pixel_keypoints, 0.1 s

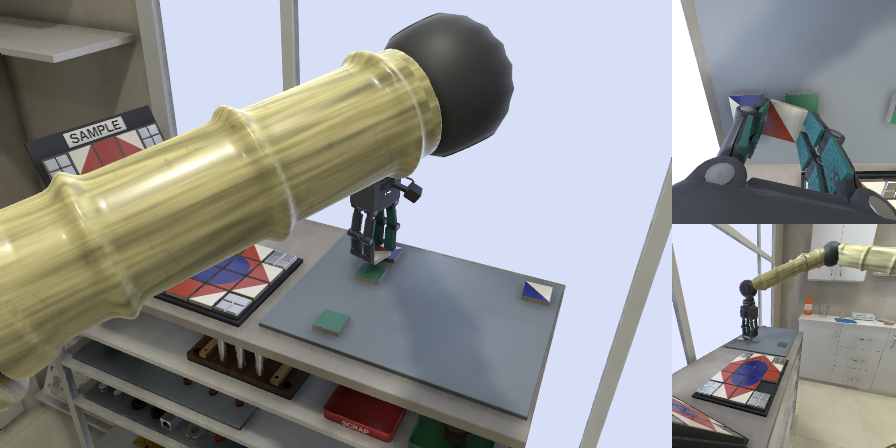R 70 38 1080, 0 87 50, -70 35 -62, 48. Camera 630, 1 -87 -50

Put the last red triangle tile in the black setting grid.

R504445493517526487490540498
